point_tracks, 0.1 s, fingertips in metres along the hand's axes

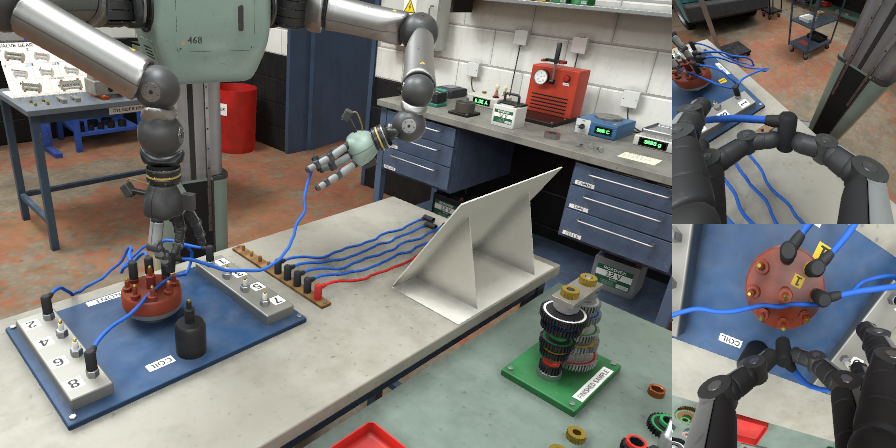R -314 57 1062, -5 91 41, 29 -38 88, 10, tips 0 -15 144, 23 78 145, 0 12 146, -23 79 145. L -43 -138 1336, -90 38 20, 4 -40 91, 9, tips 0 16 129, 23 -78 145, 0 -11 131, -23 -86 142. Base. Camera 672, 6 -91 -41
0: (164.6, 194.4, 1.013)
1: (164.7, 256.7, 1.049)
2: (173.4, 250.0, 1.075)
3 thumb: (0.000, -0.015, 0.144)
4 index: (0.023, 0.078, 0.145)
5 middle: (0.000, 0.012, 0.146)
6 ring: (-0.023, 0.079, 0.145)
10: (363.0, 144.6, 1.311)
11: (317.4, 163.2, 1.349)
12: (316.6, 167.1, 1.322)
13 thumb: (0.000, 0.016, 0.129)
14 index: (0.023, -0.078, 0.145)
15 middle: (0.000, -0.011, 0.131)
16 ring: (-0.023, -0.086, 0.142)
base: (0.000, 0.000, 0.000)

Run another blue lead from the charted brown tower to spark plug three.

0: (164.8, 194.3, 1.013)
1: (166.4, 255.5, 1.053)
2: (172.3, 251.0, 1.071)
3 thumb: (0.000, 0.007, 0.133)
5 middle: (0.000, -0.022, 0.125)
10: (363.0, 144.6, 1.312)
11: (317.3, 163.9, 1.346)
12: (316.8, 166.5, 1.327)
13 thumb: (0.000, 0.006, 0.124)
15 middle: (0.000, 0.006, 0.120)
